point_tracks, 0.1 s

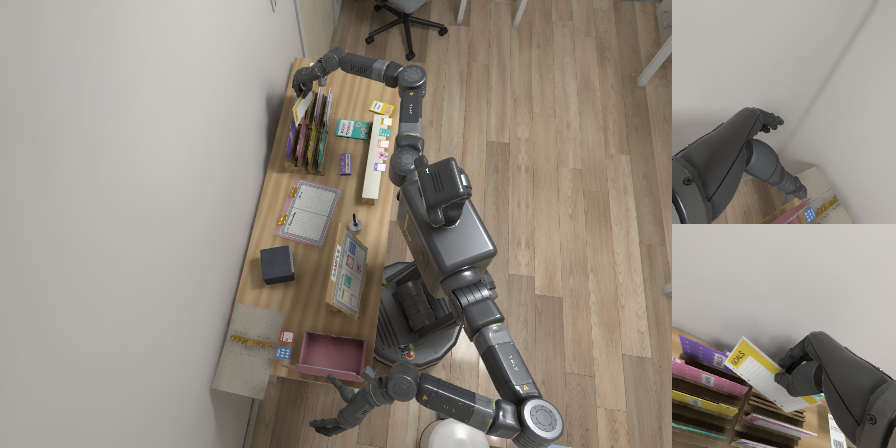R -133 -501 1820, -11 50 86, -97 -24 1, 0, tips 16 41 124, 21 53 126, 4 52 124, -12 51 121, -27 49 109. L -32 441 1163, -73 -2 69, 35 -87 34, 96, tips 15 12 123, 21 -106 124, 4 -106 125, -13 -107 122, -28 -104 102. Base. Camera 1705, -6 -40 -91
0: (302.6, 70.4, 1.717)
1: (303.4, 95.0, 1.820)
2: (298.5, 93.8, 1.820)
3: (0.016, 0.041, 0.124)
4: (0.021, 0.053, 0.126)
5: (0.004, 0.052, 0.124)
6: (-0.012, 0.051, 0.121)
7: (-0.027, 0.049, 0.109)
10: (359.0, 414.6, 1.081)
11: (330.5, 377.1, 1.183)
12: (313.9, 423.8, 1.144)
13: (0.015, 0.012, 0.123)
14: (0.021, -0.106, 0.124)
15: (0.004, -0.106, 0.125)
16: (-0.013, -0.107, 0.122)
17: (-0.028, -0.104, 0.102)
base: (0.000, 0.000, 0.000)

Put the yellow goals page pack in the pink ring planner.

0: (297.2, 78.7, 1.689)
1: (299.7, 105.7, 1.784)
2: (294.7, 104.5, 1.786)
3: (0.020, 0.078, 0.102)
4: (0.018, 0.026, 0.112)
5: (0.005, 0.043, 0.119)
6: (-0.012, 0.050, 0.121)
7: (-0.026, 0.048, 0.109)
10: (358.9, 414.4, 1.081)
11: (330.4, 376.9, 1.183)
12: (313.8, 423.6, 1.144)
